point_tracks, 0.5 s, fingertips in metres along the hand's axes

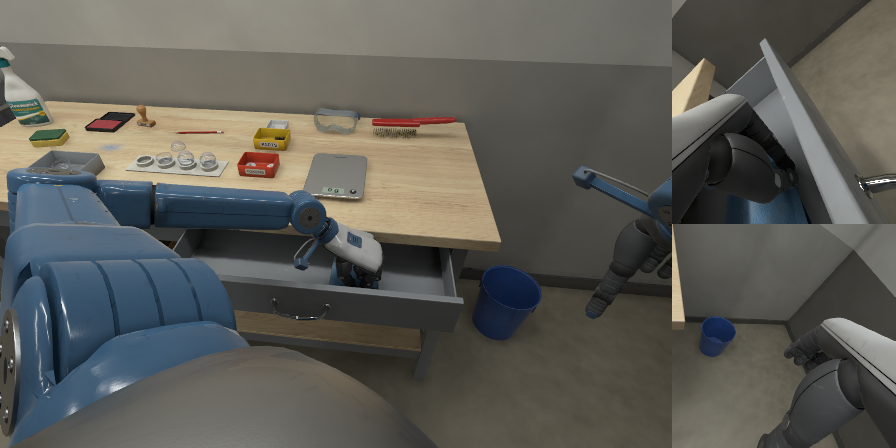R 458 93 585, 0 75 66, 79 -41 46, 136, tips 21 -16 175, 30 148 177, 6 149 178, -18 150 173, -40 147 146. L 59 166 936, 3 71 71, -100 -4 8, 0, tips 21 -56 177, 23 -74 179, 9 -62 102, -14 -57 91, -30 -56 82. Camera 1497, 0 -75 -67
0: (662.9, 225.0, 0.505)
1: (596.4, 305.1, 0.549)
2: (637.9, 258.4, 0.621)
3 thumb: (0.021, -0.016, 0.175)
4 index: (0.030, 0.148, 0.177)
5 middle: (0.006, 0.149, 0.178)
6 ring: (-0.018, 0.150, 0.173)
7 little: (-0.040, 0.147, 0.146)
10: (358.9, 257.6, 0.851)
11: (354.1, 287.1, 0.937)
12: (361.8, 287.5, 0.935)
13 thumb: (0.021, -0.056, 0.177)
14 index: (0.023, -0.074, 0.179)
15 middle: (0.009, -0.062, 0.102)
16 ring: (-0.014, -0.057, 0.091)
17 little: (-0.030, -0.056, 0.082)

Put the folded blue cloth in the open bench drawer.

0: (663.0, 225.0, 0.505)
1: (596.5, 305.1, 0.549)
2: (637.9, 258.4, 0.621)
10: (359.2, 255.0, 0.848)
11: (353.9, 285.2, 0.932)
12: (361.8, 285.7, 0.931)
13 thumb: (0.025, -0.092, 0.161)
14 index: (0.030, -0.037, 0.160)
15 middle: (0.009, -0.062, 0.094)
16 ring: (-0.014, -0.058, 0.083)
17 little: (-0.030, -0.058, 0.076)
